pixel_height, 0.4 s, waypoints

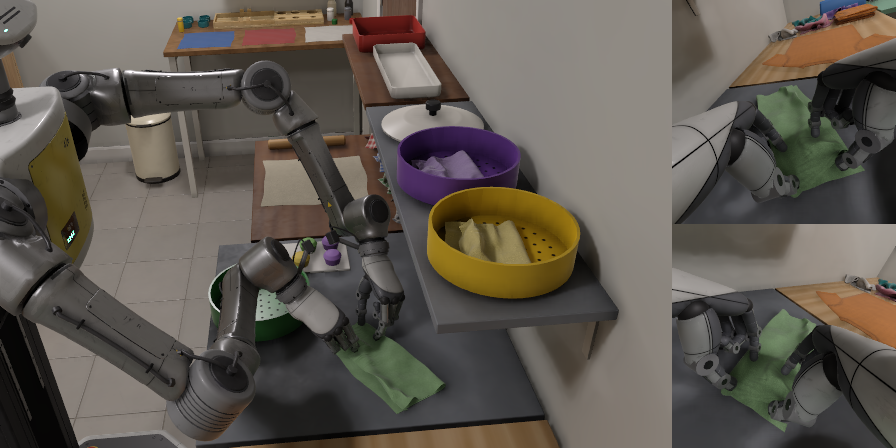R -9 901 987, 30 92 26, 64 0 -77, 25, tips 14 22 134, 16 80 136, 7 47 80, -11 44 71. L 45 902 1024, -26 95 -18, -57 0 82, 22, tips 14 -24 134, 17 -78 135, 7 -47 81, -11 -43 72. Base. Camera 919, -1 54 84, 100 3 0

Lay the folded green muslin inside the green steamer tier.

R343340014500500500492t500507499i500493499m500500499r500500500 L368327013500500500497t500496500i500504500m500499500r500500500 B500500500
